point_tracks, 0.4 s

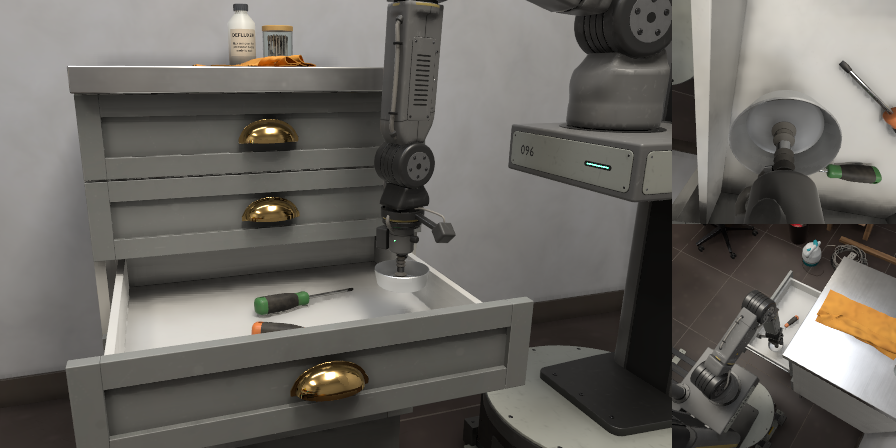R 107 95 929, 0 96 27, -64 21 -74, 0. Camera 409, 0 -96 -27
0: (401.5, 210.4, 0.897)
1: (402.7, 278.8, 0.936)
2: (396.0, 282.2, 0.921)

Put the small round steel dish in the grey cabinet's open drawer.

0: (400.9, 245.7, 0.913)
1: (401.7, 311.5, 0.952)
2: (395.1, 315.3, 0.937)
